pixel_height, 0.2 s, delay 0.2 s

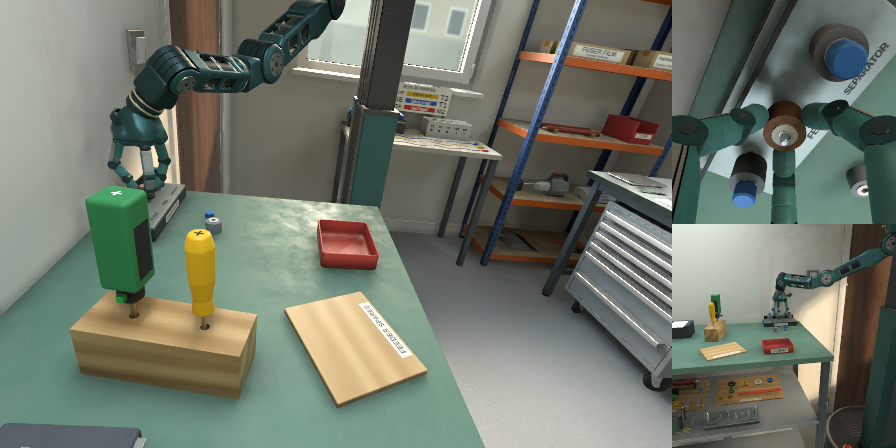R -352 324 710, 0 100 0, 100 0 10, 29, tips 0 -22 153, 20 12 153, -20 11 153. Base. Camera 393, 6 45 89, 99 -13 0

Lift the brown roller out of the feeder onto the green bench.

R144183074500500500482t500519491i478487488m521488488 B500500500
